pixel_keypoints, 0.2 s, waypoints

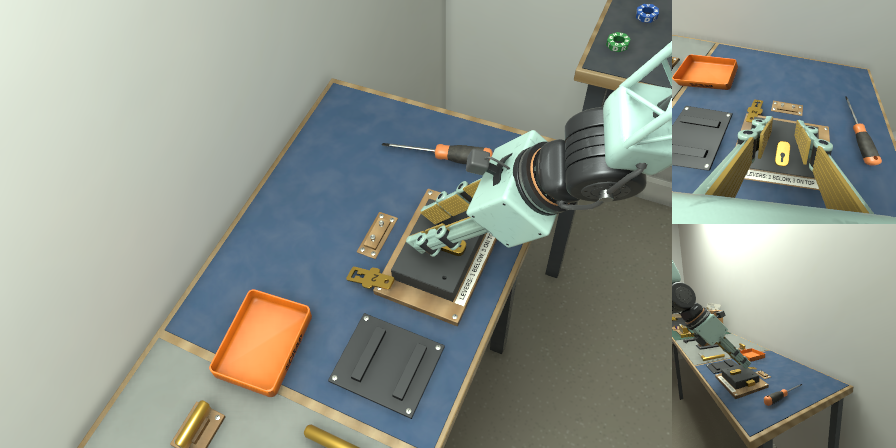R 145 4 1076, -46 24 85, 44 -78 46, 46. Camera 990, -13 -56 -82

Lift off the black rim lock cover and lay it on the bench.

R661483497596530493612480493
